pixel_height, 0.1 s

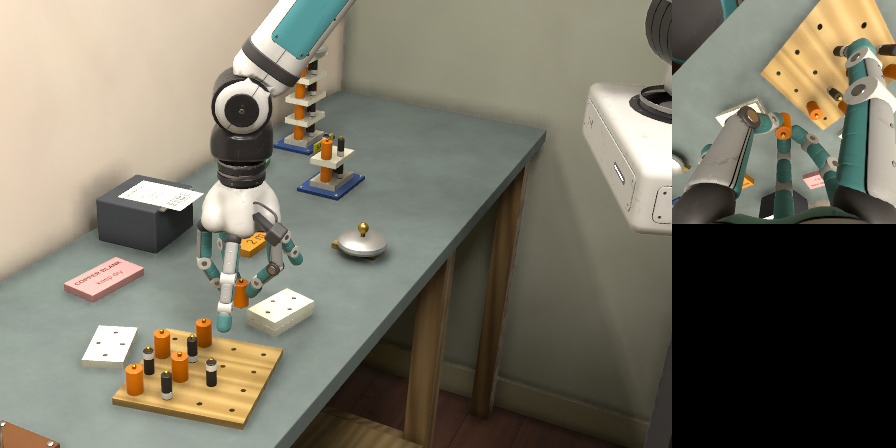R -95 584 1035, 0 100 0, -91 0 41, 14, tips 0 -15 146, 99 -32 140, 8 12 146, -9 13 146, -98 -32 141. Camera 673, 2 43 90, 100 -5 0

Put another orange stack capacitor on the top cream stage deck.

R252258101500503500486t500523485i495502503m488483487r513481486l499500499
